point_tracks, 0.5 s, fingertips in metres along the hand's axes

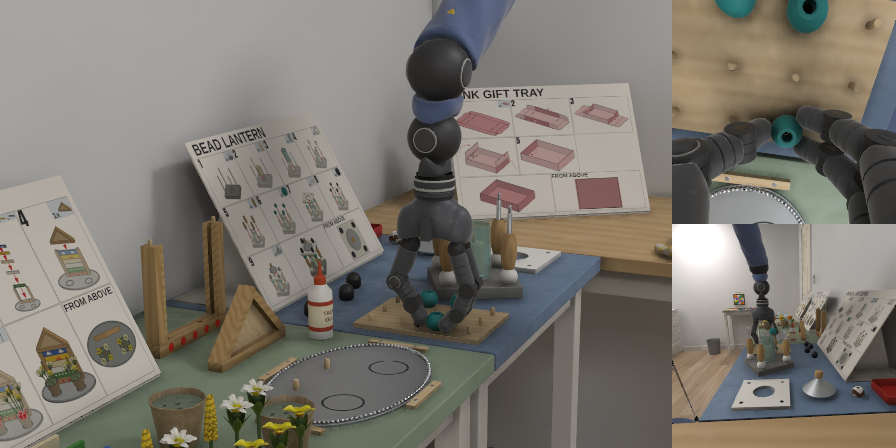R 146 133 1651, 2 97 22, 93 6 -36, 20, tips 0 -22 176, 15 20 178, -15 20 178. Base. Camera 538, -2 -97 -23
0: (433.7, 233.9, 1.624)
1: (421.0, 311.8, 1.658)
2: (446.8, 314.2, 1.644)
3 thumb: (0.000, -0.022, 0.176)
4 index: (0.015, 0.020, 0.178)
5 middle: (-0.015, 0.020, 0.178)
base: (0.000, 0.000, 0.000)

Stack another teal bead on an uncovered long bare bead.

0: (435.5, 204.1, 1.622)
1: (427.7, 283.2, 1.654)
2: (443.7, 284.5, 1.645)
3 thumb: (0.000, -0.014, 0.173)
4 index: (0.015, 0.015, 0.176)
5 middle: (-0.015, 0.013, 0.176)
